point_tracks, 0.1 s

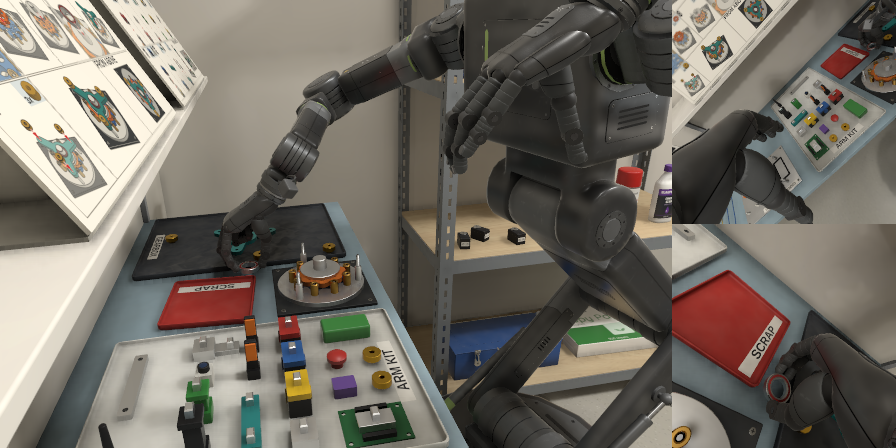R -168 74 974, 4 92 38, -99 9 -11, 34, tips 15 22 125, 24 70 125, 6 71 126, -10 42 58, -22 41 53. L 177 -68 500, 5 92 38, 100 -3 -4, 96, tips 15 12 123, 21 -106 124, 4 -106 125, -13 -107 122, -28 -104 102. Base. Camera 1185, -4 -93 -38
0: (240.1, 202.7, 0.929)
1: (261.2, 260.2, 0.977)
2: (233.0, 263.0, 0.971)
3: (0.015, 0.022, 0.125)
4: (0.024, 0.070, 0.125)
5: (0.006, 0.071, 0.126)
6: (-0.010, 0.042, 0.058)
7: (-0.022, 0.041, 0.053)
10: (526.5, 22.2, 0.454)
11: (575.2, 150.9, 0.497)
12: (455.5, 155.7, 0.502)
13: (0.015, 0.012, 0.123)
14: (0.021, -0.106, 0.124)
15: (0.004, -0.106, 0.125)
16: (-0.013, -0.107, 0.122)
17: (-0.028, -0.104, 0.102)
base: (0.000, 0.000, 0.000)

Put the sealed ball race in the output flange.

0: (241.4, 197.2, 0.922)
1: (258.7, 255.7, 0.970)
2: (238.2, 257.7, 0.965)
3: (0.015, 0.029, 0.124)
4: (0.024, 0.069, 0.125)
5: (0.006, 0.066, 0.124)
6: (-0.011, 0.042, 0.058)
7: (-0.021, 0.041, 0.053)
10: (526.2, 22.3, 0.454)
11: (575.0, 150.9, 0.497)
12: (455.3, 155.8, 0.502)
